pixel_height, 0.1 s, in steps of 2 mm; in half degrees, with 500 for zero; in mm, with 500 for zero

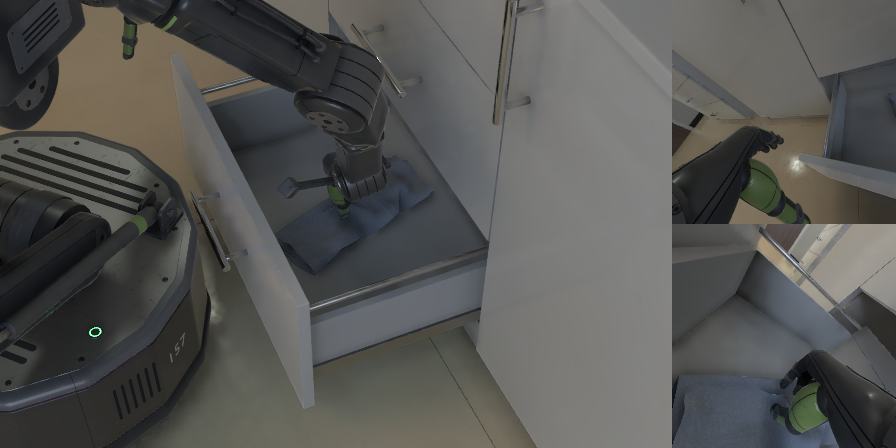R -15 1295 1250, 2 99 11, -19 -10 98, 13, tips 15 28 124, 15 68 126, 7 44 72, -10 41 62, -21 40 57. L -298 1026 1359, 0 100 0, -41 0 -91, 96, tips 15 12 123, 21 -106 124, 4 -106 125, -13 -107 122, -28 -104 102. Camera 1420, -1 73 68, 100 2 0

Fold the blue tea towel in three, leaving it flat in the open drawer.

R339200062500500500506t500496500i500503499m500500502r500500502l500500502 L148028197500500500500
